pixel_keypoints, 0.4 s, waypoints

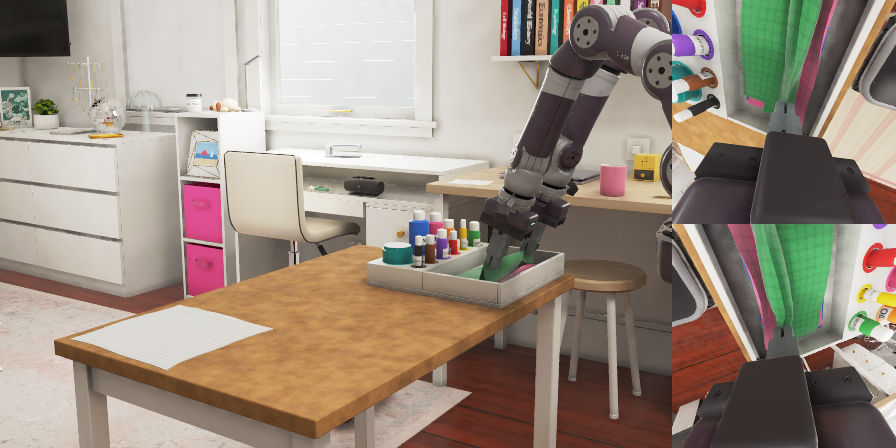R 413 50 1783, -22 89 40, -77 -41 49, 2. L 313 75 1654, -25 89 38, 76 42 -49, 3. Base. Camera 465, -2 -98 -19

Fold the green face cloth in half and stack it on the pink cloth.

R698441501686519503679514502 L669456503654540502642531504 B500500500
